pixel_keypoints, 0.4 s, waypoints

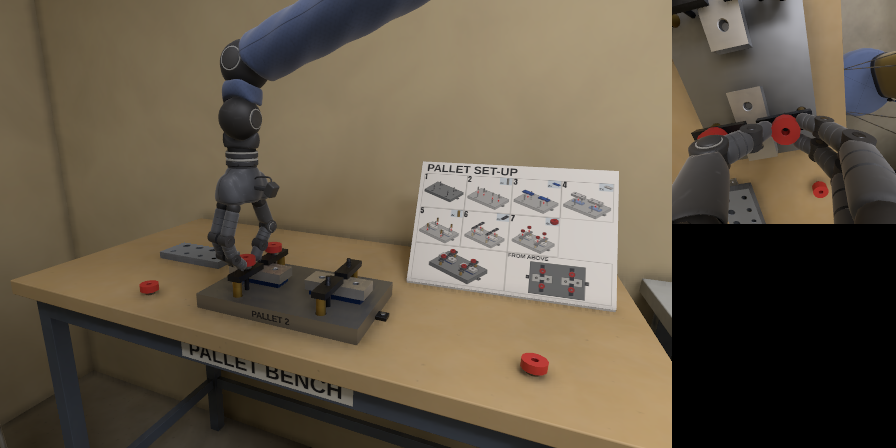R -179 62 817, -2 96 27, -62 20 -76, 27, tips 0 -26 176, 15 25 178, -15 24 178. Base. Camera 1239, 1 -97 -26

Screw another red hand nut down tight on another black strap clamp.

R407457497418544478401545518t500517494i500489497m500488496 B500500500
